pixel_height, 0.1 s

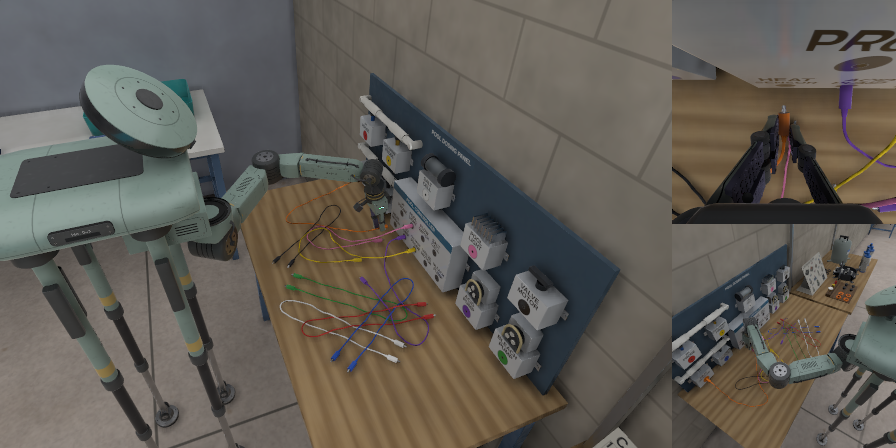R 164 1005 1224, 19 98 8, 36 0 -93, 13. Base. Camera 1072, 0 63 77, 100 0 0

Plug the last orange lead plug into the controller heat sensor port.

R384223066500500500487
